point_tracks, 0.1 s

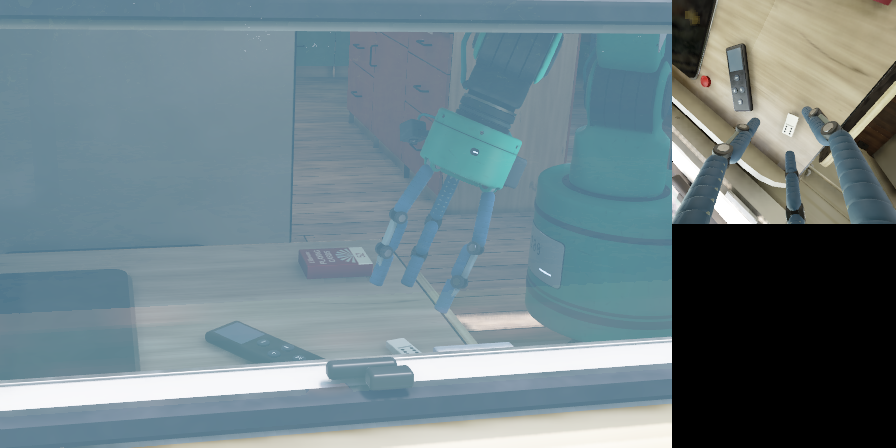R 86 69 1164, -38 91 15, 4 -14 99, 75. Camera 519, 4 -95 -32
0: (452.4, 186.8, 1.146)
1: (411.6, 291.7, 1.117)
2: (409.2, 274.8, 1.211)

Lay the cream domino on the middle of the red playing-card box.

0: (452.0, 197.4, 1.139)
1: (412.5, 303.5, 1.108)
2: (409.0, 286.3, 1.203)
